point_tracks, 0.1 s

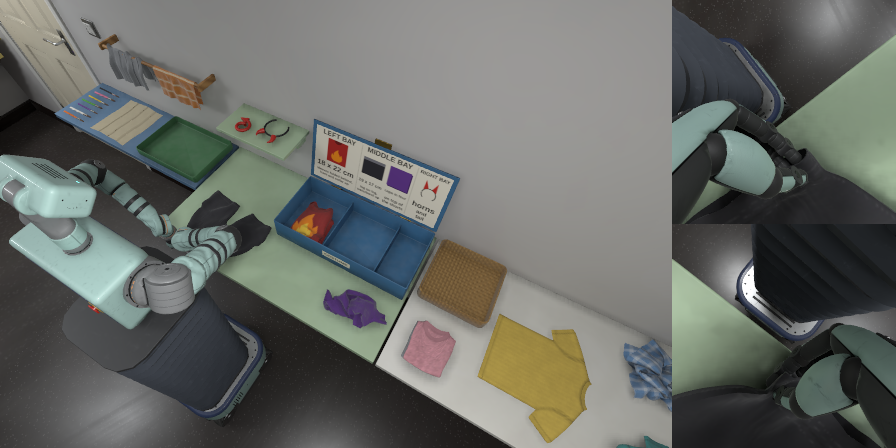R -507 137 1536, 49 -6 87, -40 87 28, 0, tips 8 41 101, 18 46 105, 3 52 106. L -670 57 1590, 22 -19 96, 31 -92 -25, 5, tips 13 -30 105, 17 -47 105, 3 -48 105. Base. Camera 1385, 1 -56 -83
0: (190.4, 259.9, 1.431)
1: (214.9, 253.7, 1.533)
2: (213.5, 257.7, 1.539)
3: (0.008, 0.041, 0.101)
4: (0.018, 0.046, 0.105)
5: (0.003, 0.052, 0.106)
10: (161.8, 242.6, 1.475)
11: (181.2, 233.4, 1.586)
12: (180.0, 238.6, 1.593)
13: (0.013, -0.030, 0.105)
14: (0.017, -0.047, 0.105)
15: (0.003, -0.048, 0.105)
base: (0.000, 0.000, 0.000)

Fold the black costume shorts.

0: (190.4, 259.9, 1.431)
1: (214.9, 253.7, 1.533)
2: (213.5, 257.8, 1.539)
3: (0.013, 0.034, 0.103)
4: (0.018, 0.047, 0.105)
5: (0.003, 0.049, 0.105)
10: (161.8, 242.6, 1.475)
11: (181.3, 232.9, 1.586)
12: (179.9, 239.1, 1.593)
13: (0.013, -0.028, 0.105)
14: (0.017, -0.049, 0.105)
15: (0.003, -0.050, 0.106)
